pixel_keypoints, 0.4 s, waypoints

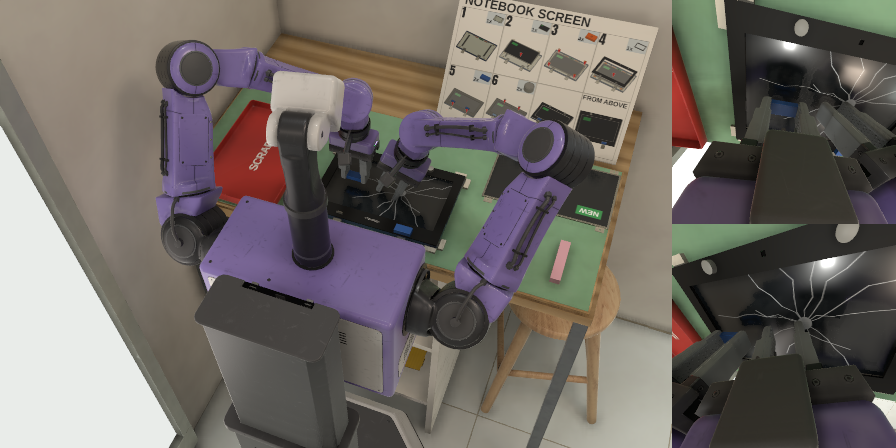R 116 -77 1582, -25 49 84, 88 47 -1, 29. L 42 -111 1590, 5 63 78, 92 28 -28, 35. Base. Camera 1228, -6 -62 -78

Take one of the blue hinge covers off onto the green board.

R570403506541441505563458505 L536316541540378542533375536
